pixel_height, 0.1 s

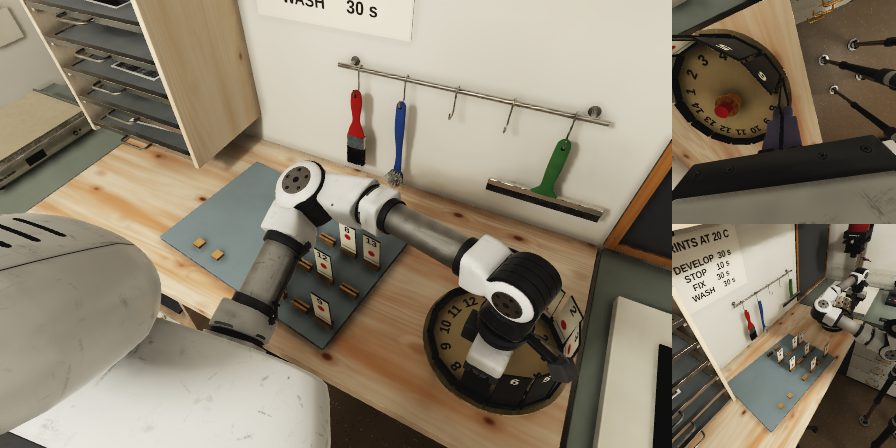R 196 645 277, 0 100 1, -57 1 -82, 2. Base. Camera 844, -4 74 67, 100 5 0

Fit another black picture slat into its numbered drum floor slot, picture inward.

R480367192500500500498 B500500500
